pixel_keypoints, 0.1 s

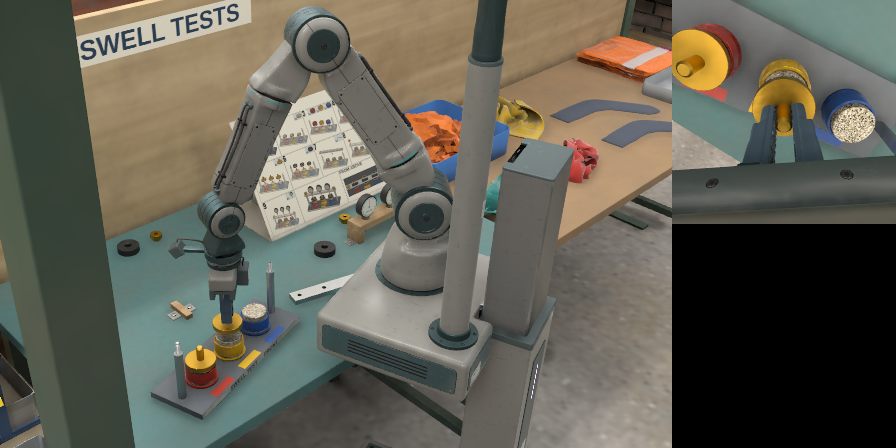R -209 172 1647, -2 85 53, -1 -53 85, 13. Base. Camera 1967, 2 -85 -53

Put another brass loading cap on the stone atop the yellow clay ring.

R388557501390640503392627499 B500500500
